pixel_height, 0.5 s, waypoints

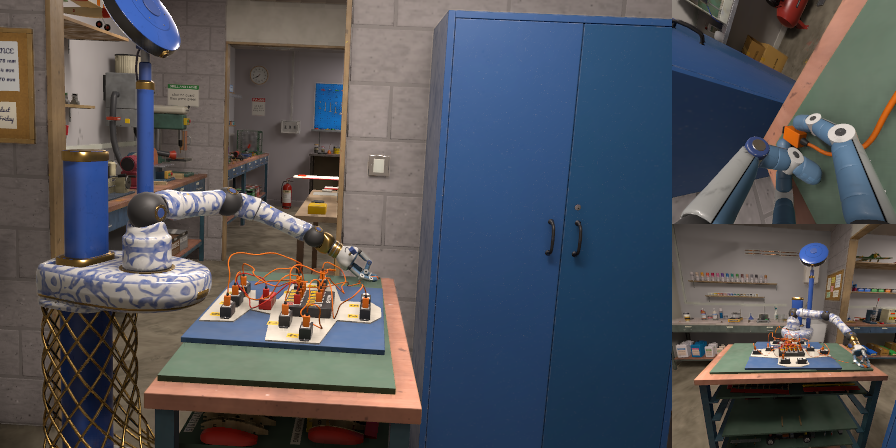R 160 520 2227, 87 49 -7, -48 87 4, 31, tips 0 29 103, 18 11 147, -18 11 147. Base. Camera 555, 1 15 99, 100 -4 0

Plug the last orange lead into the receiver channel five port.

R364266060500487519503t500500501i502500500m498500500 B500500500
